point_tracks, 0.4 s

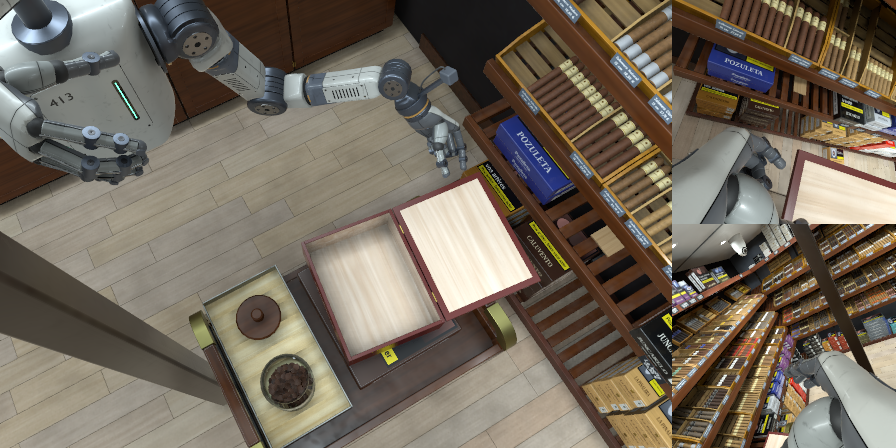R -214 -119 539, 87 -17 45, 36 86 -36, 96, tips 15 -12 123, 21 106 124, 4 106 125, -13 107 122, -28 104 102. L 242 -117 1115, 27 96 10, -64 26 -73, 38, tips 15 -10 125, 15 -83 125, 6 -44 74, -10 -40 66, -21 -39 60. Camera 1102, 0 -37 -93
0: (-23.1, 113.0, 0.484)
1: (106.7, 59.0, 0.560)
2: (132.1, 150.4, 0.518)
3: (0.015, -0.012, 0.123)
4: (0.021, 0.106, 0.124)
5: (0.004, 0.106, 0.125)
6: (-0.013, 0.107, 0.122)
7: (-0.028, 0.104, 0.102)
10: (438.3, 109.0, 1.103)
11: (446.3, 168.8, 1.094)
12: (459.8, 163.6, 1.137)
13: (0.015, -0.010, 0.125)
14: (0.015, -0.083, 0.125)
15: (0.006, -0.044, 0.074)
16: (-0.010, -0.040, 0.066)
17: (-0.021, -0.039, 0.060)

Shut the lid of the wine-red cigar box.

10: (438.4, 113.0, 1.117)
11: (446.5, 172.0, 1.108)
12: (459.5, 166.9, 1.150)
13: (0.015, -0.011, 0.125)
14: (0.015, -0.083, 0.126)
17: (-0.021, -0.039, 0.059)
